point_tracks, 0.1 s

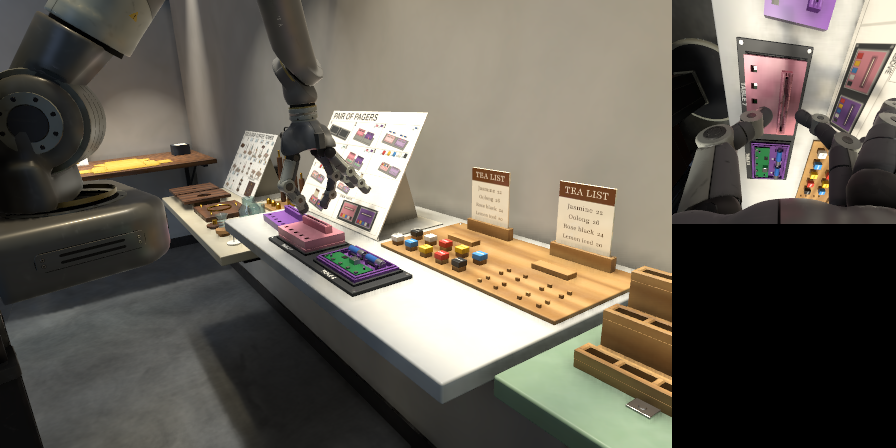R -49 -50 1015, 10 95 30, 84 -24 49, 30, tips 0 -28 176, 30 124 158, 0 25 178, -30 120 161. Base. Camera 327, -7 -96 -29
0: (306.3, 145.7, 0.979)
1: (302.8, 202.8, 1.003)
2: (322.4, 197.8, 1.027)
3: (0.000, -0.028, 0.176)
4: (0.030, 0.124, 0.158)
5: (0.000, 0.025, 0.178)
6: (-0.030, 0.120, 0.161)
base: (0.000, 0.000, 0.000)

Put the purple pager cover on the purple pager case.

0: (305.1, 138.5, 0.988)
1: (302.0, 195.5, 1.008)
2: (318.6, 190.3, 1.041)
4: (0.030, 0.124, 0.157)
6: (-0.030, 0.124, 0.157)
